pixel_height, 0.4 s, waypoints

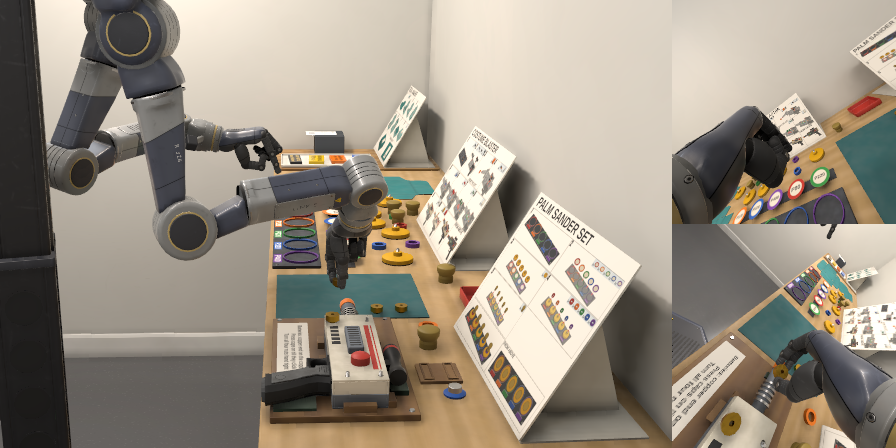R 12 519 1472, 0 100 0, -20 1 98, 16, tips 14 32 124, 23 63 125, 6 63 125, -10 43 56, -22 42 51. L -128 394 1844, 64 76 4, -76 64 -4, 0, tips 21 -44 80, 17 -48 124, 6 -44 74, -10 -40 66, -22 -39 59. Base. Camera 614, 0 27 96, 100 -1 0

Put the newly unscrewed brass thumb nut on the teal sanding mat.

R314283056501559500485t502512496i499493498m501495498r500499500l501500500 L275168220t500500501i500500500m500500500r500500500l500500500 B500500500
